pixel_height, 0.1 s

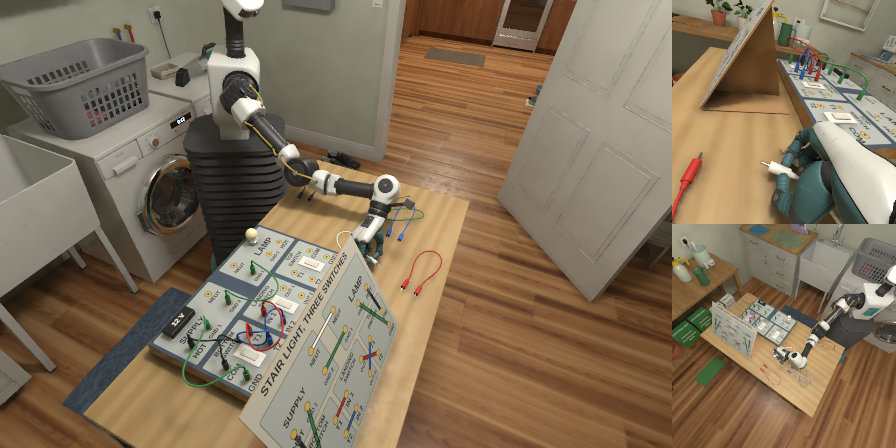R 125 808 722, 16 90 -40, -79 -13 -60, 1, tips 17 35 106, 19 57 108, 7 45 62, -10 42 56, -22 41 51. Base. Camera 830, 2 67 74, 100 -3 0

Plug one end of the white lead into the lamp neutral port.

R371254052501496501499t502507497i501492495m500500500r500502499l500500500 B500500500
